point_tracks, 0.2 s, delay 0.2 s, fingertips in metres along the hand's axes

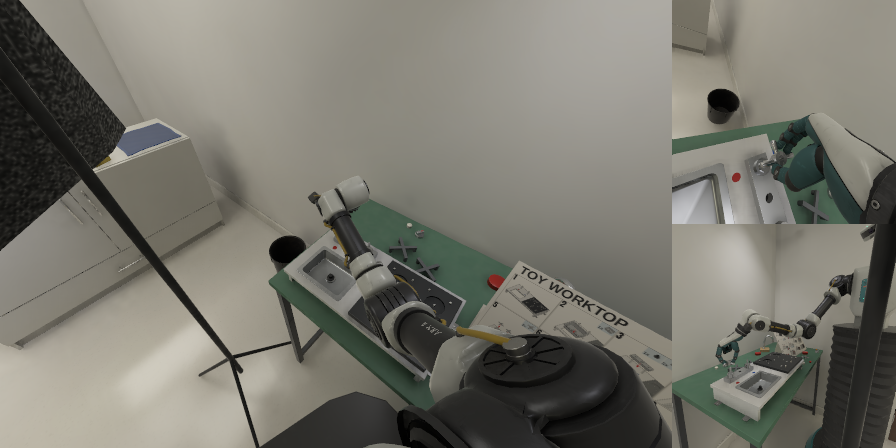R 22 -13 877, 0 71 70, -6 -70 71, 22, tips 15 27 124, 23 64 125, 7 65 125, -10 42 56, -22 42 51. Base. Head -30 44. Camera 1568, 0 -72 -70
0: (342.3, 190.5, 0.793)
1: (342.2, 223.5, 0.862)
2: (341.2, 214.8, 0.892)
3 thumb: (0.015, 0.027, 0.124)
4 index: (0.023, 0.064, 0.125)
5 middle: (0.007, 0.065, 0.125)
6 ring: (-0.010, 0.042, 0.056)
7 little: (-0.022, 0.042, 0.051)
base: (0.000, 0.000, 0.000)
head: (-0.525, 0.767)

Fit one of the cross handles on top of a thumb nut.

0: (344.2, 195.2, 0.795)
1: (342.5, 224.8, 0.875)
2: (341.8, 218.8, 0.893)
3 thumb: (0.017, 0.047, 0.117)
4 index: (0.023, 0.055, 0.122)
5 middle: (0.006, 0.054, 0.121)
6 ring: (-0.011, 0.042, 0.057)
7 little: (-0.021, 0.042, 0.051)
head: (-0.523, 0.767)
